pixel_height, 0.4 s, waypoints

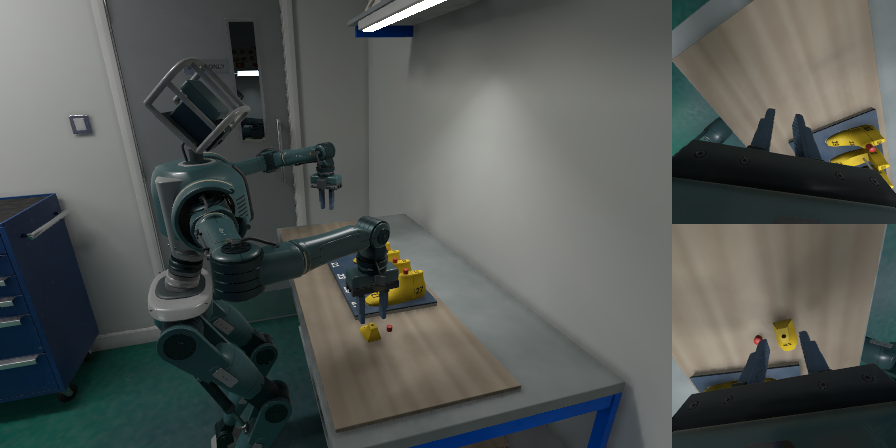R 66 505 735, 0 100 0, -95 0 -32, 42. L -49 434 1355, 0 100 0, 89 0 -45, 26. Base. Camera 579, -1 35 94, 100 4 0

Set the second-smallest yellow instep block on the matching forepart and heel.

R371325044500501500471 B500500500
